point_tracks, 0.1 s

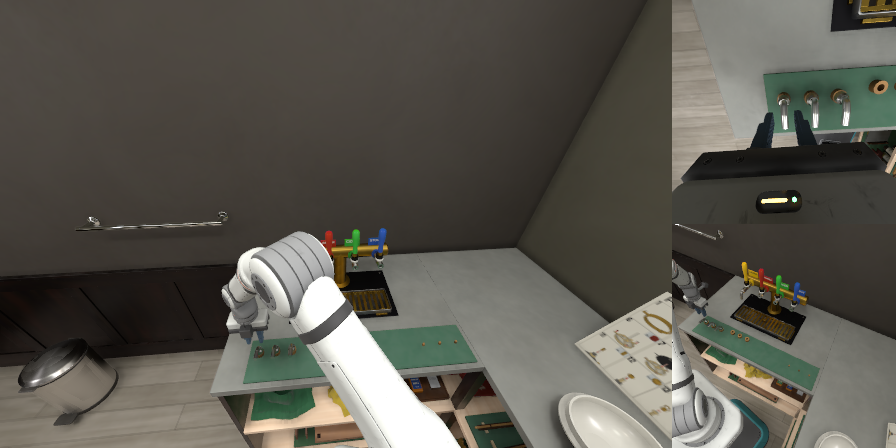R -264 375 731, 0 85 53, 99 -6 9, 29. Base. Camera 806, 0 -85 -53
0: (246.2, 314.8, 0.667)
1: (246.4, 338.7, 0.729)
2: (261.7, 337.1, 0.733)
base: (0.000, 0.000, 0.000)

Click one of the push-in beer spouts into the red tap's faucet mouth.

0: (247.5, 318.7, 0.677)
1: (247.7, 341.8, 0.739)
2: (262.7, 340.5, 0.743)
